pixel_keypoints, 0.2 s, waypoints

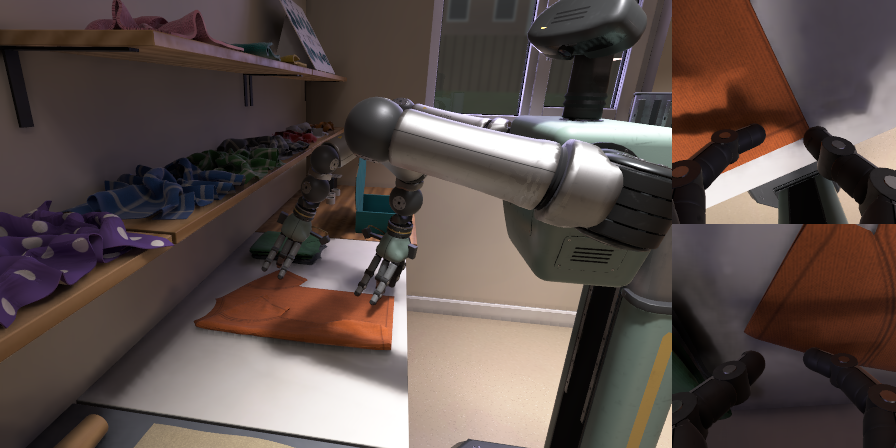R -152 102 1122, -42 84 35, -16 31 -94, 26, tips 0 -23 145, 23 103 129, 0 21 147, -23 103 129. L 131 154 1004, -13 90 41, 64 -24 73, 26, tips 0 23 145, 23 -98 133, 0 -21 147, -23 -99 132. Base. Camera 1268, 2 -95 -32

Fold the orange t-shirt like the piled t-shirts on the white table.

R460507511448555514443567507t500500500i500499500m500500500r500499500 L559539501556594504544606499t500500500i500496496m500499500r500496496 B500500500
